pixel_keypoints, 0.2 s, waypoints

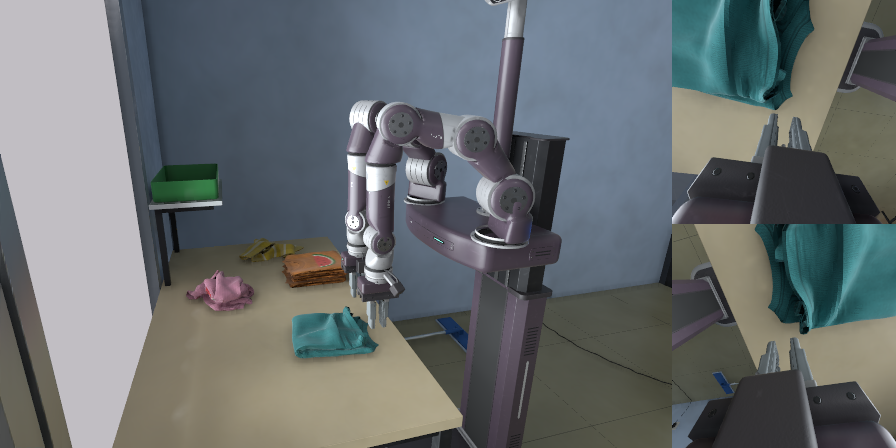R 66 199 1206, 0 95 30, -97 7 -22, 19. L 105 250 1048, 1 95 30, 97 -8 23, 19. Base. Camera 639, 0 -95 -30

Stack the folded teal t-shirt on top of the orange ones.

R522542500 L541580500547642500533645500 B500500500
